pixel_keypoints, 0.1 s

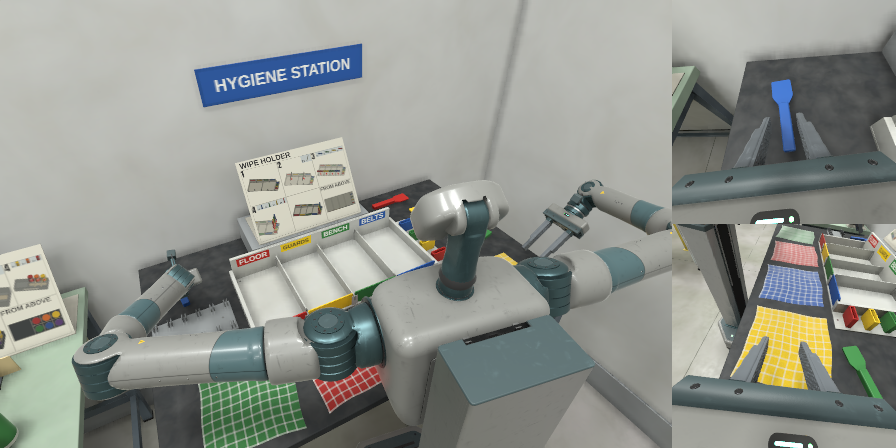R 654 92 1273, -67 73 13, -44 -53 73, 54. L -527 213 1295, -36 22 91, 83 -36 42, 44. Base. Camera 982, -4 -80 -60

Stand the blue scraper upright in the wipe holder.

R722500500705550500687531500 L342591504352588504332600504 B500500500
